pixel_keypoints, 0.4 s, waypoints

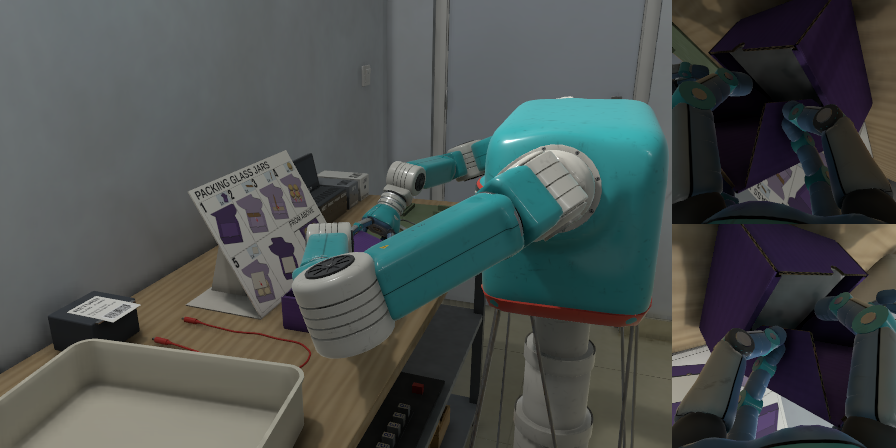R 55 74 1273, -48 82 -31, -48 -54 -69, 72, tips 0 -7 123, 39 0 123, 0 78 120, -8 0 124. L 4 114 1138, 6 39 92, 2 92 -39, 71, tips 0 8 124, 40 0 123, 0 -77 121, -7 0 123. Base. Camera 584, -3 -95 -32

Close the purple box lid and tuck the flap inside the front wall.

R542469504533553511514536517t500500499i500500500m500494505r502500499 L492548460501622459494547466t500498499i500500500m500499498r501500500 B500500500
